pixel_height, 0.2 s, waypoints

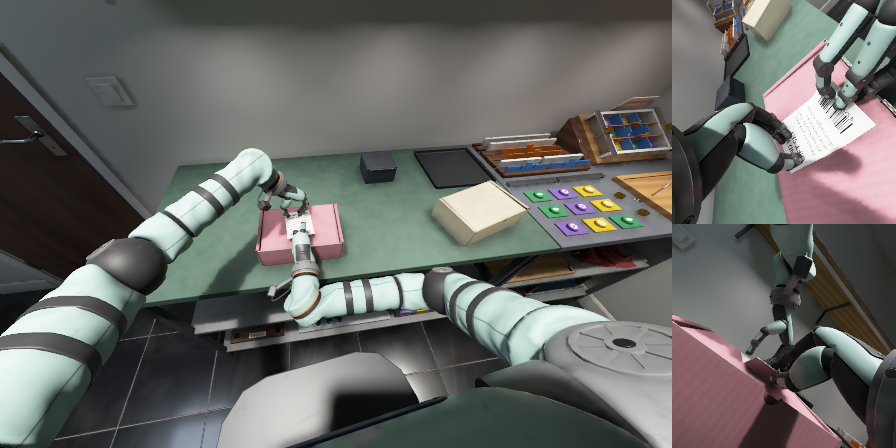R -92 490 370, -13 57 81, 1 -82 57, 3, tips 12 29 104, 18 42 105, 3 48 105. L -118 497 451, -17 99 0, -89 -15 -43, 24, tips 13 -21 104, 17 -56 105, 3 -58 105. Base. Head -14 47. Camera 592, 1 77 64, 100 -1 0

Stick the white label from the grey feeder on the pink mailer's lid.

R299233104500500500518t501491500i500512501m500506501 L293214091500500500501t500500500i500499501m500500500 B500500500
